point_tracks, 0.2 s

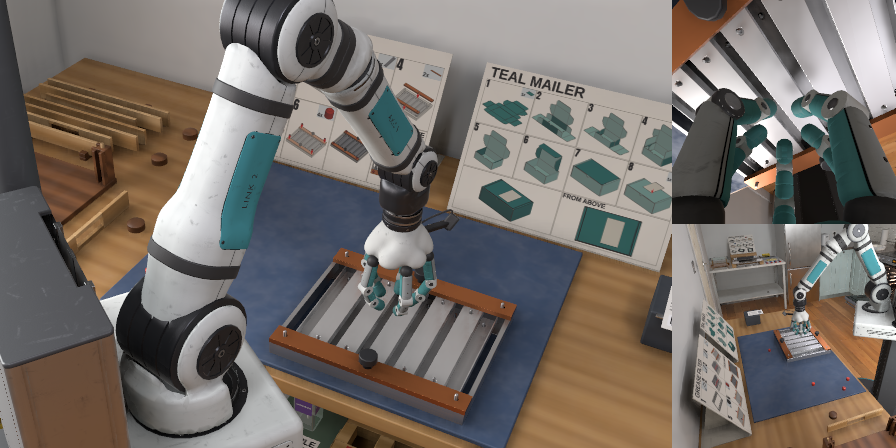R 93 117 1431, -4 81 58, -40 52 -75, 36, tips 0 -25 146, 24 -8 146, 16 21 147, -15 21 146, -25 -8 146. Base. Camera 1833, 4 -80 -59
0: (398.9, 235.9, 1.361)
1: (398.8, 285.9, 1.452)
2: (386.5, 306.0, 1.410)
3: (0.000, -0.025, 0.146)
4: (0.024, -0.008, 0.146)
5: (0.016, 0.021, 0.147)
6: (-0.015, 0.021, 0.146)
7: (-0.025, -0.008, 0.146)
base: (0.000, 0.000, 0.000)

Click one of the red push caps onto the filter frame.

0: (410.4, 217.0, 1.402)
1: (408.2, 265.8, 1.494)
2: (399.8, 285.8, 1.451)
4: (0.024, -0.008, 0.147)
5: (0.017, 0.020, 0.146)
6: (-0.015, 0.022, 0.146)
